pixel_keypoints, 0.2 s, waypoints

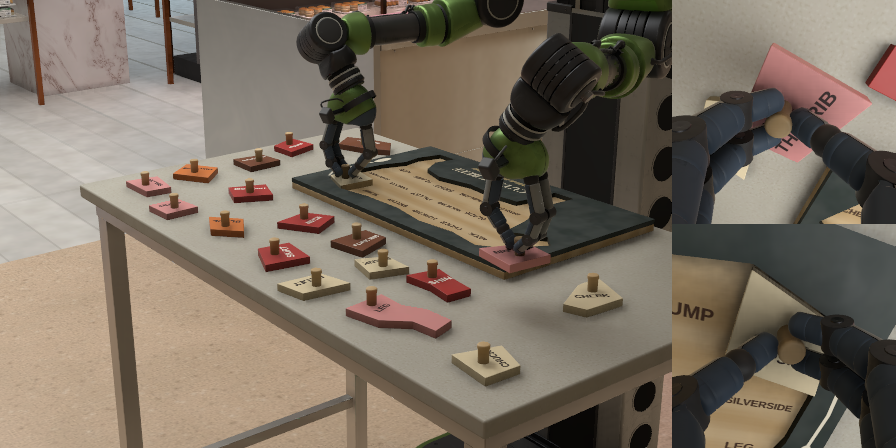R 21 -100 1980, -6 92 39, -85 -25 47, 5, tips 0 -12 145, 12 11 146, -12 10 146. L 242 20 1468, 8 96 28, -76 -12 64, 2, tips 0 11 145, 12 -9 147, -12 -8 147. Base. Camera 1475, -2 -94 -34

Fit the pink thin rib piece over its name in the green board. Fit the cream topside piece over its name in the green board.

R515317500519417499503411501t500494500i500506500m500507500 L666366549664491548673494548t500494497i500506498m500504498 B500500500
